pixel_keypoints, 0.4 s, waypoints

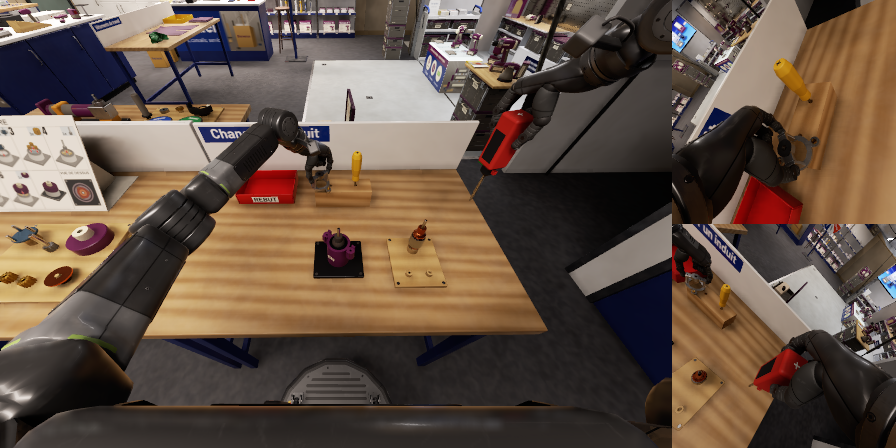R 336 -173 437, 1 64 77, -22 -75 62, 36, tips 16 21 124, 23 71 125, 6 72 125, -10 43 56, -22 41 51. L -51 -156 713, 0 64 77, -70 55 -45, 35, tips 15 -12 124, 16 -80 126, 6 -45 63, -10 -43 56, -22 -42 51. Base. Head 0 50. Camera 575, 0 -64 -77

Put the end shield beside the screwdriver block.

R715256498677374509663358488t502534489i498483495m500484494r500499500l500500500 L481383519479436522487428512t501479497i501521497m500500500r500500500l500500500 B500500500
